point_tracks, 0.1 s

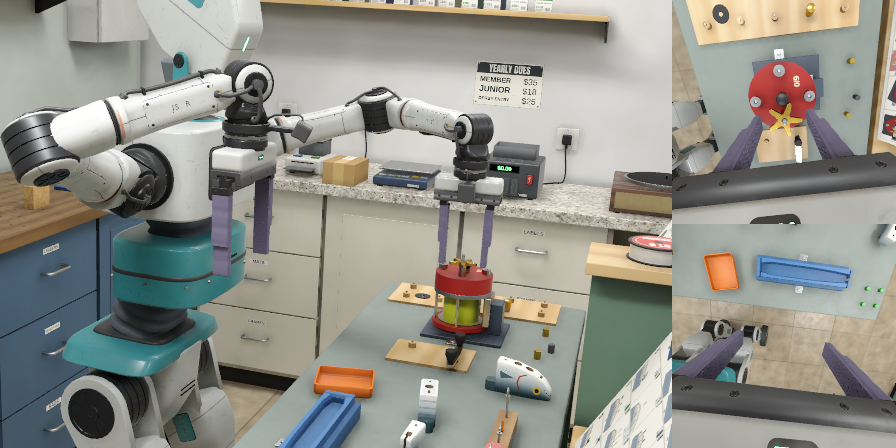R -140 48 1408, -5 97 23, -33 20 -92, 128. L 253 69 1878, -5 97 23, 96 11 -25, 71. Base. Camera 654, 5 -97 -23
0: (243.8, 176.0, 1.381)
1: (261.2, 244.0, 1.477)
2: (219.5, 267.2, 1.340)
10: (466.8, 198.8, 1.850)
11: (484.7, 260.4, 1.866)
12: (439.3, 255.1, 1.889)
base: (0.000, 0.000, 0.000)

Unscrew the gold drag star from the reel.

0: (243.9, 176.0, 1.381)
1: (261.2, 244.0, 1.477)
2: (219.6, 267.1, 1.340)
10: (466.7, 198.6, 1.851)
11: (480.5, 262.6, 1.848)
12: (443.5, 252.7, 1.908)
